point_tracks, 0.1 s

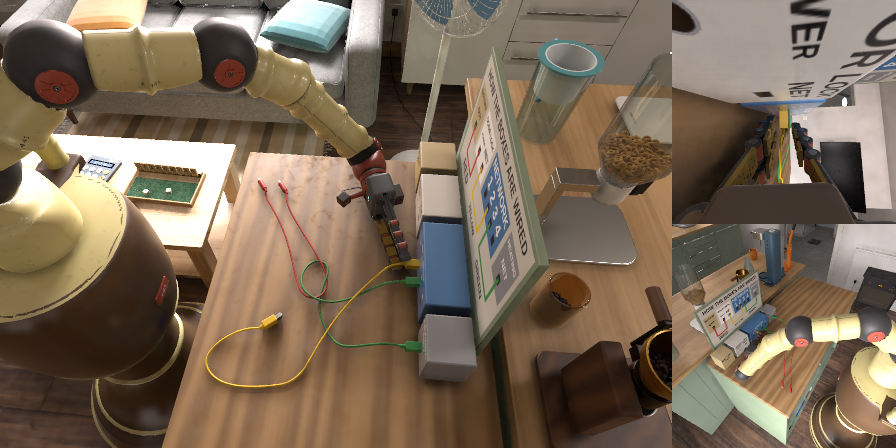R 133 64 847, 24 83 -50, -1 -51 -86, 24. Base. Camera 768, -1 -58 -81
0: (383.5, 206.2, 0.906)
1: (400.0, 259.5, 0.866)
2: (402.7, 249.8, 0.828)
base: (0.000, 0.000, 0.000)

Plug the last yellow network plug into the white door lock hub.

0: (382.8, 204.4, 0.908)
1: (399.3, 257.6, 0.867)
2: (401.9, 247.8, 0.830)
